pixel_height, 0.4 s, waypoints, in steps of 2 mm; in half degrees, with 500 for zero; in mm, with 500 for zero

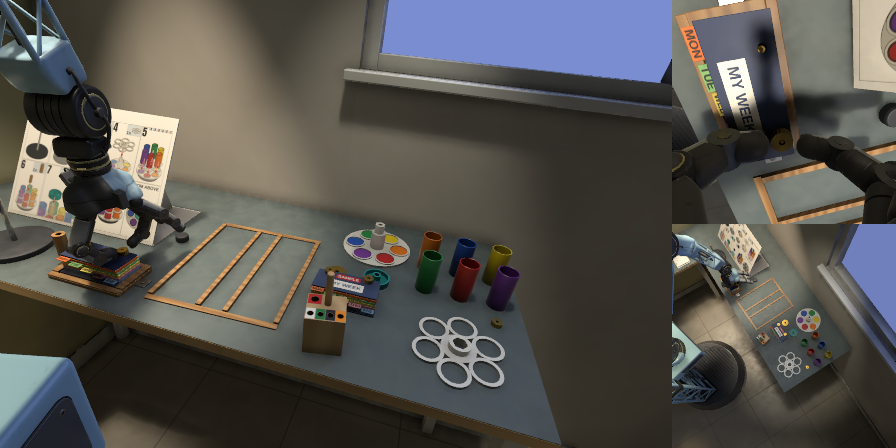R -390 414 578, 4 99 9, 47 -10 87, 24, tips 0 -25 157, 30 113 166, 0 21 160, -30 112 166. Camera 1268, 4 48 88, 100 -9 0

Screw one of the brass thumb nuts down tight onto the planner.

R123251426496499502488t500506500i500512491m500493500r500512491
